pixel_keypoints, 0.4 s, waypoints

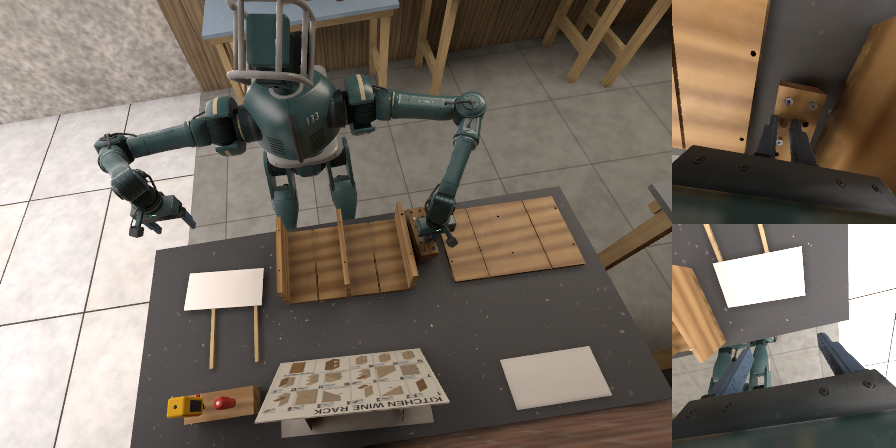R -458 8 984, 9 47 88, -99 15 2, 89. L 312 48 1142, 8 48 87, -99 16 0, 17. Base. Camera 1105, -8 -48 -87

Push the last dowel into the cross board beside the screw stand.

R316470500 L599494502589522502595520502 B500500500
